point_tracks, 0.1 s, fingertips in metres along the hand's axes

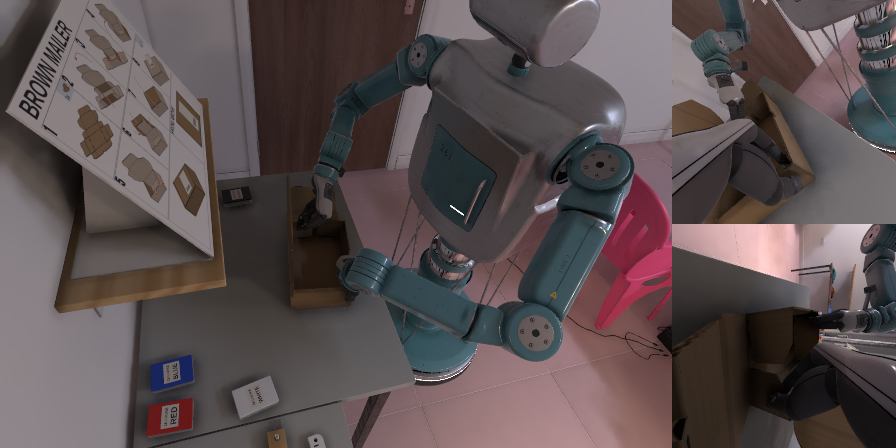R -94 5 1032, -72 60 34, 37 75 -55, 0, tips 20 38 125, 17 50 124, 7 45 63. L 22 156 914, -15 73 66, 22 68 -70, 5, tips 18 -32 124, 16 -61 124, 6 -44 68. Base. Camera 822, 9 -67 -73
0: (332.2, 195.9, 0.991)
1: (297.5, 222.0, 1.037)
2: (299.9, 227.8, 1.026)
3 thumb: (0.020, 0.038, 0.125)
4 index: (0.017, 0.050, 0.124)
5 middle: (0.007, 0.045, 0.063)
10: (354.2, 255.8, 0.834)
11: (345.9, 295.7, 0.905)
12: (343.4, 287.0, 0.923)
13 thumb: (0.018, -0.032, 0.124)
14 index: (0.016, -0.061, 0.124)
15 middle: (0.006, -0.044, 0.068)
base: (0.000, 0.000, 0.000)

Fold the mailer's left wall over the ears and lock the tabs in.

0: (331.7, 197.0, 0.994)
1: (297.3, 223.0, 1.041)
2: (299.7, 228.9, 1.030)
3 thumb: (0.028, 0.064, 0.113)
4 index: (0.023, 0.024, 0.109)
10: (355.4, 253.9, 0.842)
11: (347.4, 293.2, 0.914)
12: (345.0, 286.2, 0.928)
13 thumb: (0.016, -0.051, 0.117)
14 index: (0.018, -0.048, 0.119)
base: (0.000, 0.000, -0.001)
